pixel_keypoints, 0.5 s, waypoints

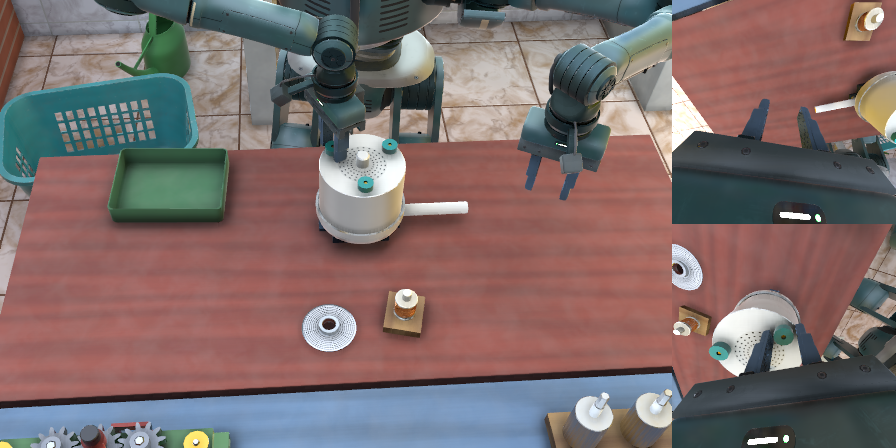R -4 -127 1227, -1 62 79, -51 -68 53, 33. L 313 -57 1108, 0 63 78, -92 -31 25, 40. Base. Camera 1053, 1 -62 -78

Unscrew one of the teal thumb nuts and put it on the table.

R497300500488397500505369500 L729354500689432501732451500 B500500500
